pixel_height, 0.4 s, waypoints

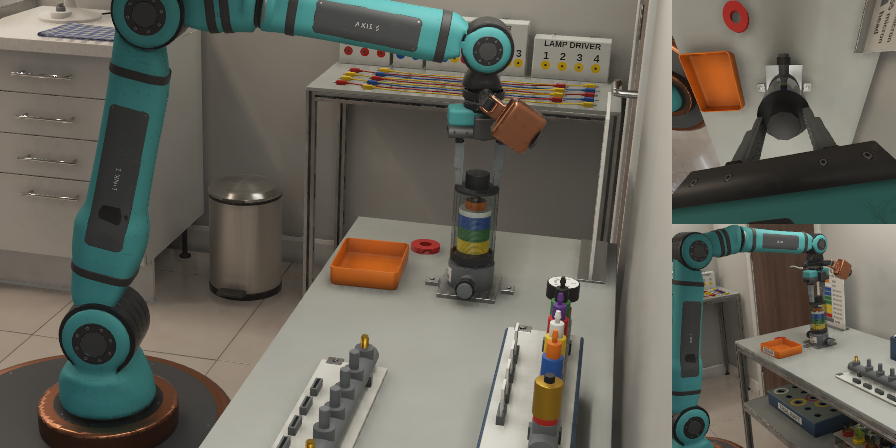R 253 565 1803, 0 100 0, 100 0 -3, 52. Camera 767, 1 34 94, 100 -2 0

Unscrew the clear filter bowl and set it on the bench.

R476176203500501500460
